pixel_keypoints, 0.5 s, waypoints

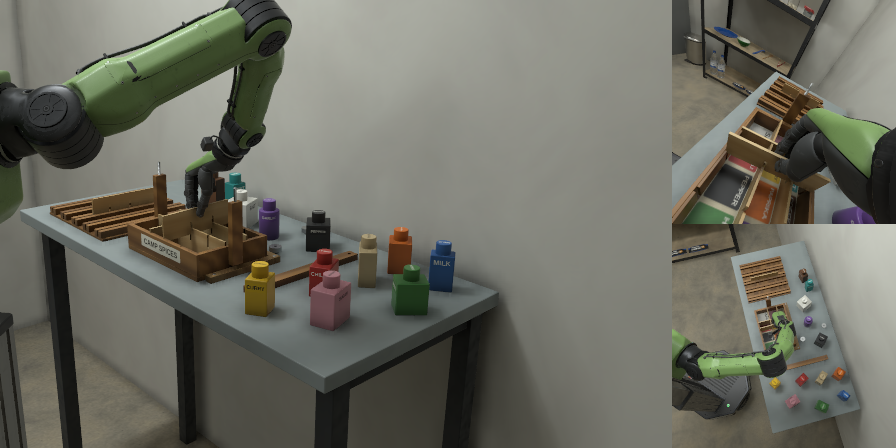R -288 -29 1502, -14 96 23, -69 -26 67, 0, tips 15 40 124, 24 52 125, 6 53 125, -10 43 56. Base. Camera 557, 4 -95 -32

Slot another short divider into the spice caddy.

R369423509366507509361504509t506537479i494479489m498482490r500500500 B500500500
